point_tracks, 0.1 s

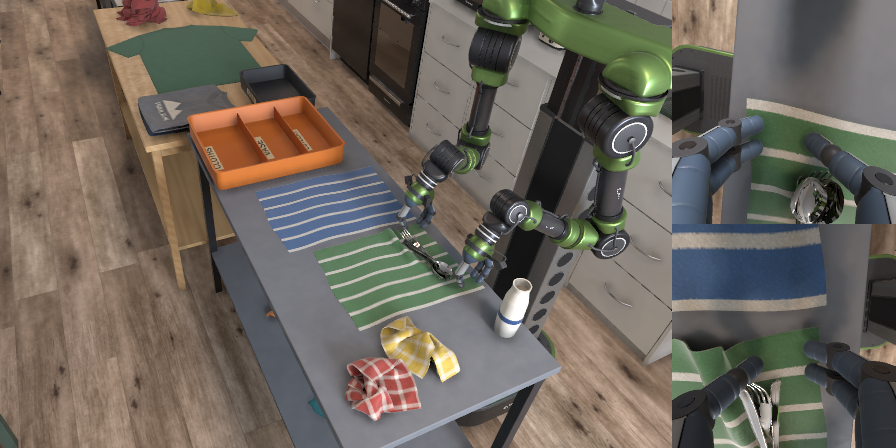R 233 1 1631, -5 75 66, 90 -25 35, 36, tips 0 -27 146, 12 26 146, -12 26 146. L 361 150 1473, -5 76 65, -85 31 -43, 36, tips 0 27 145, 12 -26 147, -12 -26 146. Base. Camera 1083, 5 -75 -65
0: (418.9, 191.6, 1.552)
1: (404.8, 225.6, 1.621)
2: (420.7, 221.0, 1.641)
3: (0.000, -0.027, 0.146)
4: (0.012, 0.026, 0.146)
5: (-0.012, 0.026, 0.146)
10: (478.3, 246.1, 1.395)
11: (460.6, 282.1, 1.461)
12: (476.1, 274.8, 1.485)
13: (0.000, 0.027, 0.145)
14: (0.012, -0.026, 0.147)
15: (-0.012, -0.026, 0.146)
base: (0.000, 0.000, 0.000)

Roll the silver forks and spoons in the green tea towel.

0: (418.7, 193.6, 1.557)
1: (404.6, 227.4, 1.626)
2: (420.4, 222.8, 1.646)
5: (-0.012, 0.025, 0.146)
10: (478.1, 247.7, 1.399)
11: (460.4, 283.5, 1.465)
12: (475.9, 276.2, 1.489)
13: (0.000, 0.028, 0.145)
